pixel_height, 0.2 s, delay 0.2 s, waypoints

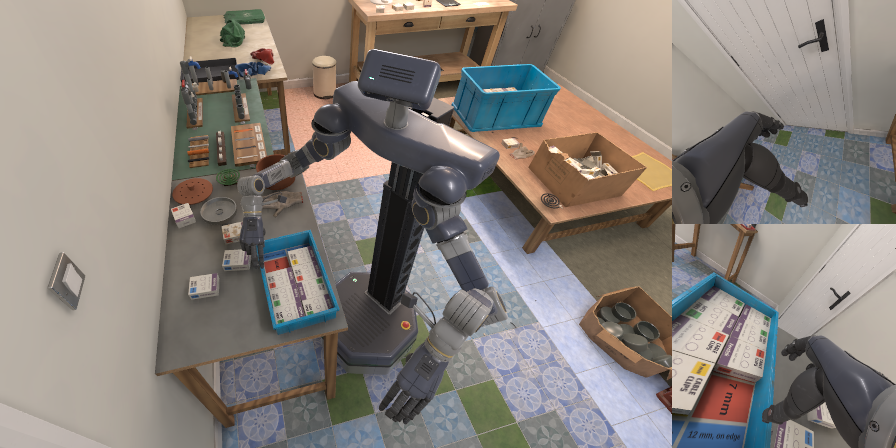R -247 957 721, 2 99 -17, 6 -17 -98, 87, tips 15 -4 124, 24 98 126, 6 98 125, -10 42 64, -22 39 59. L 148 805 248, -18 98 4, 57 7 82, 96, tips 15 12 123, 21 -106 124, 4 -106 125, -13 -107 122, -28 -104 102. Base. Camera 1070, 1 74 67, 100 -1 0

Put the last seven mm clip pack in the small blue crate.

R238239116501527500501t500500500i500500500m500500500r500500501l501500499 L397384265500500500500 B500500500
